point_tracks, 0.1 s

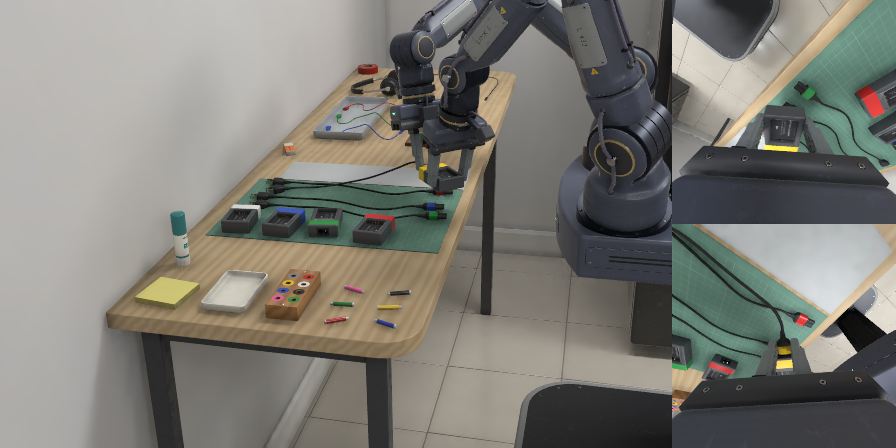R 179 -120 1779, 14 98 17, 93 -19 33, 19. L 211 -90 1707, -5 79 61, -92 19 -33, 54. Base. Camera 1484, -4 -92 -40
0: (418.1, 101.6, 1.759)
1: (416.9, 164.0, 1.772)
2: (434.5, 160.7, 1.785)
10: (455.1, 121.0, 1.634)
11: (429.1, 178.9, 1.695)
12: (463.8, 172.1, 1.719)
base: (0.000, 0.000, 0.000)

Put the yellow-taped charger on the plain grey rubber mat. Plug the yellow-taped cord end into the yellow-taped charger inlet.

0: (418.8, 100.7, 1.757)
1: (422.1, 162.5, 1.772)
2: (431.2, 160.8, 1.778)
10: (454.6, 119.9, 1.634)
11: (430.7, 177.3, 1.697)
12: (460.9, 171.4, 1.718)
